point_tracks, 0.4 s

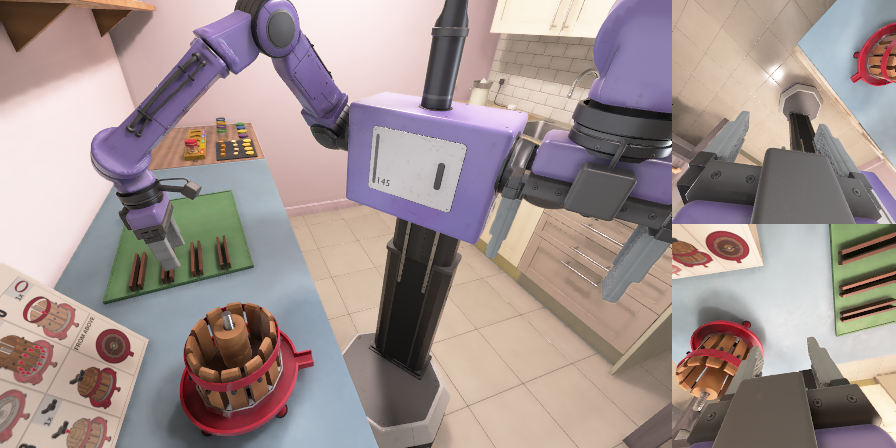R -333 57 617, 10 81 58, -29 -53 80, 64. L 220 39 309, -2 83 56, -81 -34 48, 94. Base. Camera 1468, 2 -83 -56
0: (145.1, 201.0, 0.548)
1: (169.0, 264.2, 0.583)
2: (174.9, 239.2, 0.650)
10: (611.4, 147.5, 0.242)
11: (490.5, 240.6, 0.336)
12: (619.3, 285.3, 0.282)
base: (0.000, 0.000, 0.000)

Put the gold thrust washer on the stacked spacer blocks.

0: (141.3, 190.8, 0.633)
1: (153.4, 248.0, 0.666)
2: (163.1, 226.6, 0.734)
10: (610.8, 147.3, 0.243)
11: (490.2, 240.4, 0.337)
12: (618.9, 285.0, 0.282)
